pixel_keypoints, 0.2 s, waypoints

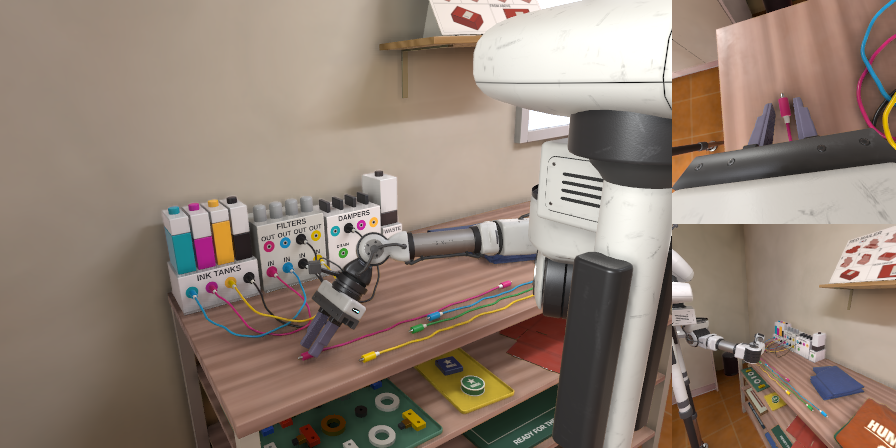R -48 238 928, -54 84 -7, -48 -24 84, 27. Base. Camera 532, -6 -95 -31

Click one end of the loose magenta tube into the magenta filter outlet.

R507608502479694501469677501 B500500500
